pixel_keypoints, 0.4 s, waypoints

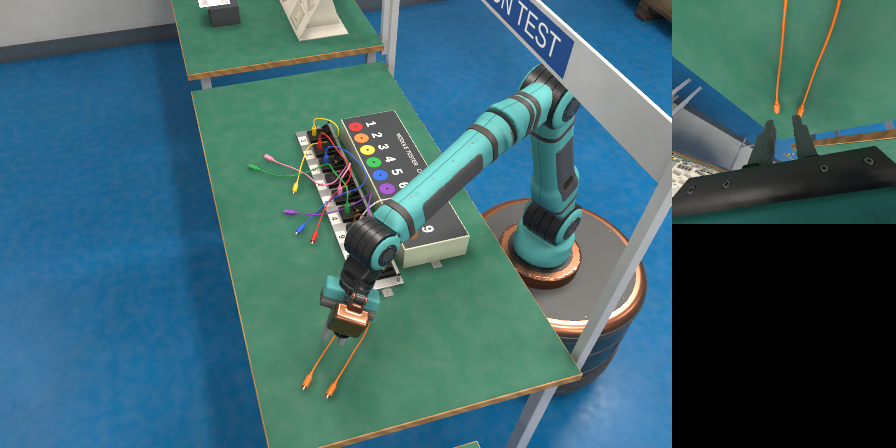R -4 230 1251, -32 86 39, 95 30 11, 24. Base. Camera 1962, 0 -69 -72

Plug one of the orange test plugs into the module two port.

R485623514463700501483709489 B500500500
